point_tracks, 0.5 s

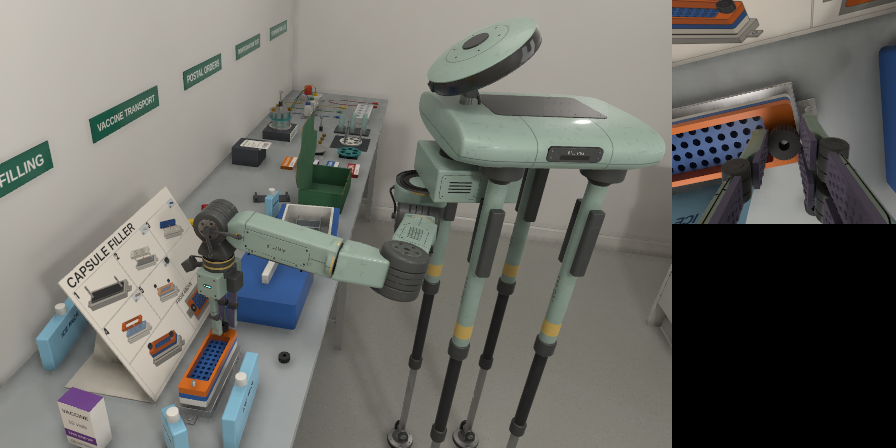R -243 210 1104, -6 88 48, 38 -42 82, 24. Base. Camera 820, 6 -87 -48
0: (218.6, 274.6, 1.046)
1: (215.3, 327.1, 1.086)
2: (226.8, 315.3, 1.122)
base: (0.000, 0.000, 0.000)

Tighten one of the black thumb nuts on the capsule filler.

0: (218.7, 275.1, 1.047)
1: (213.0, 321.0, 1.104)
2: (229.4, 321.9, 1.105)
